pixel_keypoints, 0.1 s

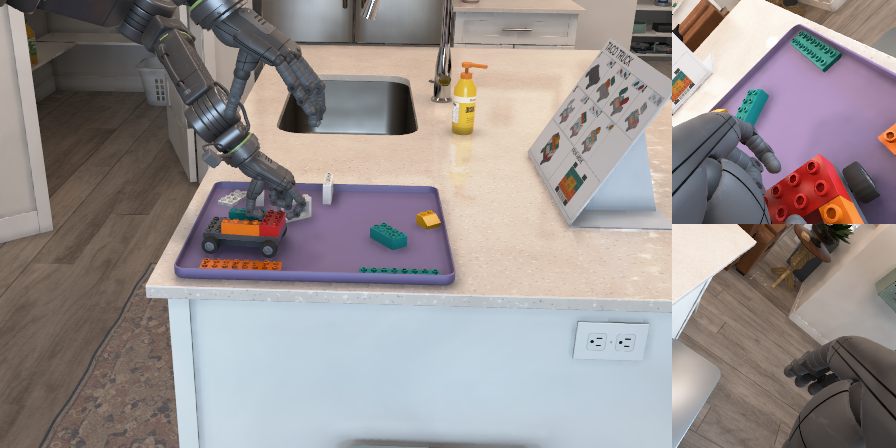R -71 -126 918, -1 92 39, 99 7 -13, 81, tips 13 -10 103, 18 89 104, 3 90 105, -11 90 102, -24 88 86. L -102 -6 1368, -1 91 40, -100 -2 2, 23, tips 13 -15 90, 14 -63 91, 6 -37 54, -8 -35 49, -18 -35 44. Base. Camera 588, 1 -92 -40

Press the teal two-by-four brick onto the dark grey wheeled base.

R435168500 L459374497445478495473476499t500502500i499497500m500500505r500501506l501502504 B500500500
